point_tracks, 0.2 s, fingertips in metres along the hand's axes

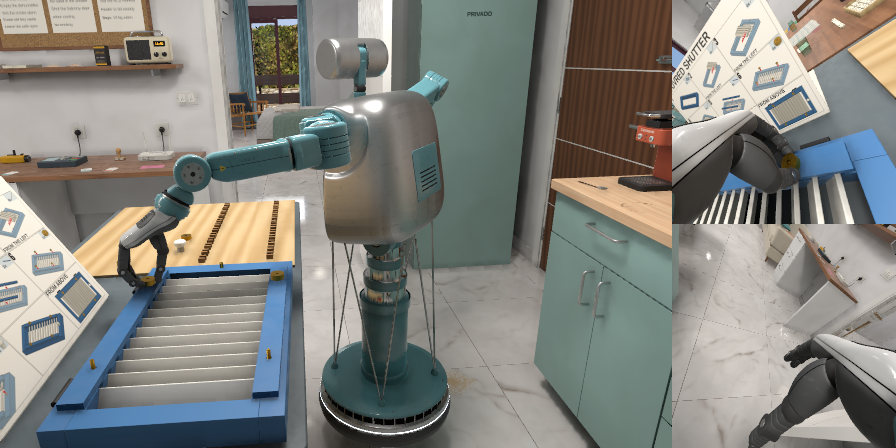R 152 -123 1995, 9 95 29, -84 -8 54, 96, tips 15 -12 123, 21 106 124, 4 106 125. L -362 103 917, 3 94 33, 87 -18 46, 18, tips 14 -30 124, 21 -65 126, 4 -61 125. Base. Camera 1340, -2 -94 -33
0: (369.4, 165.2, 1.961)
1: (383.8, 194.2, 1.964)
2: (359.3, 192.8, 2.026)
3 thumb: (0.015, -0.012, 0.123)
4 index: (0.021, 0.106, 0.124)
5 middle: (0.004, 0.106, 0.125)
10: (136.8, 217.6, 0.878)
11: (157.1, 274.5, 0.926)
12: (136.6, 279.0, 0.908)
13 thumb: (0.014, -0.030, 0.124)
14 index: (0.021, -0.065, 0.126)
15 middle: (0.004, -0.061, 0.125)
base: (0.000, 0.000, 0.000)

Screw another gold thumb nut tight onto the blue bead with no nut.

0: (369.4, 165.2, 1.961)
1: (383.7, 194.2, 1.964)
2: (359.3, 192.8, 2.026)
10: (136.7, 217.5, 0.878)
11: (153.0, 276.2, 0.918)
12: (140.6, 277.2, 0.916)
13 thumb: (0.016, -0.050, 0.118)
14 index: (0.020, -0.050, 0.121)
15 middle: (0.004, -0.056, 0.123)
